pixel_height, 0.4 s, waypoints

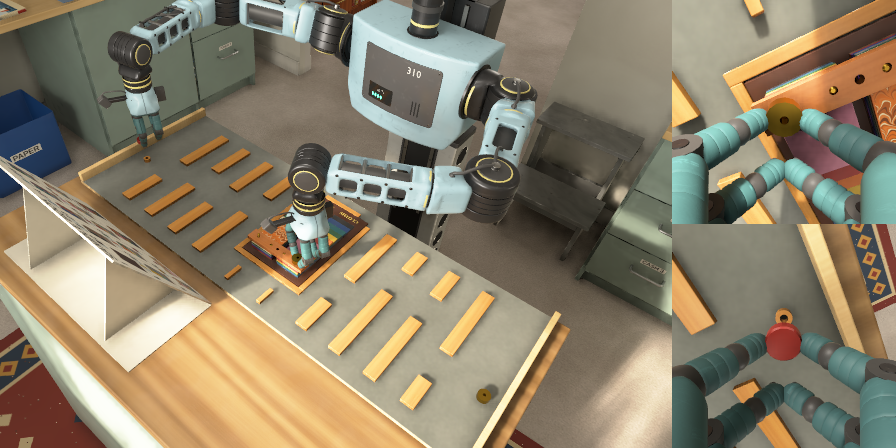R -400 781 1037, 0 100 0, -44 0 90, 18, tips 18 -17 131, 19 17 131, -19 6 127, -19 -6 127. L -8 796 695, 0 100 0, -45 0 90, 17, tips 19 16 130, 19 -17 131, -19 -5 127, -19 7 127. Base. Camera 862, 5 71 70, 100 -6 0

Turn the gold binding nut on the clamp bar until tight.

R149135081500500500485t500511497i500481492m500495498r500505498 L305261065500626500485t500490496i500516494m500505497r500495497 B500500500
